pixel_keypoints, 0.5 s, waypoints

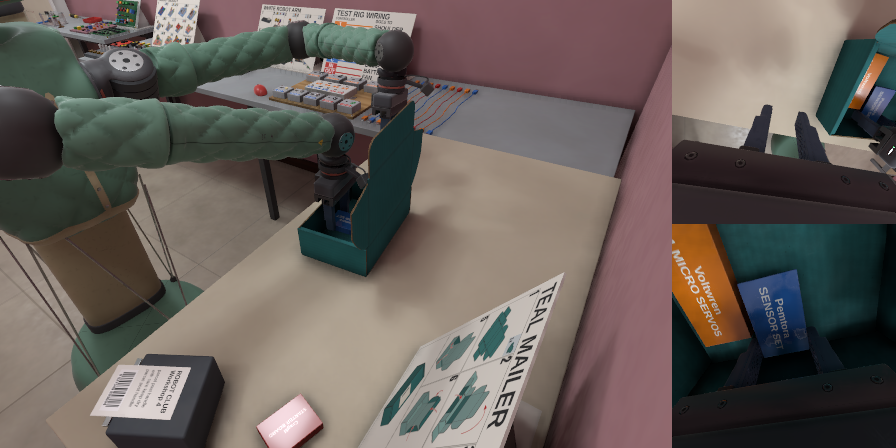R 5 -16 921, 5 78 62, -49 56 -67, 54. L 131 -214 1000, -1 86 51, -49 44 -75, 30. Base. Camera 586, -6 -78 -62

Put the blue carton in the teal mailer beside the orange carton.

R498427504510477508492507500 L554301500 B500500500
